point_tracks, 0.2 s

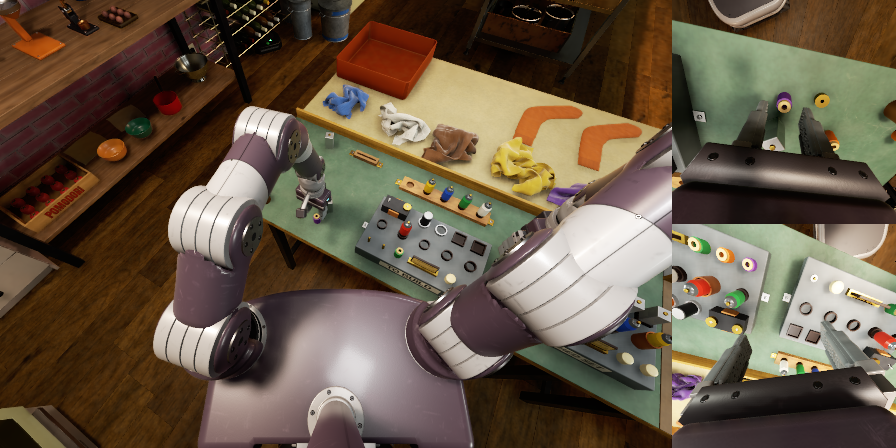R 454 65 672, 1 46 89, -100 0 1, 94. L -66 -41 913, 0 47 89, -87 -43 23, 44. Base. Head 0 62. Camera 863, 0 -47 -88
0: (559.7, 227.6, 0.566)
1: (548.7, 250.0, 0.671)
2: (500.7, 250.0, 0.673)
10: (312.0, 189.3, 0.807)
11: (306.4, 206.3, 0.920)
12: (323.1, 214.6, 0.906)
base: (0.000, 0.000, 0.000)
head: (0.000, 1.084)

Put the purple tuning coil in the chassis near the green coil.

10: (312.6, 191.3, 0.818)
11: (307.0, 207.8, 0.931)
12: (323.5, 216.1, 0.917)
base: (0.000, 0.000, 0.001)
head: (-0.002, 1.084)
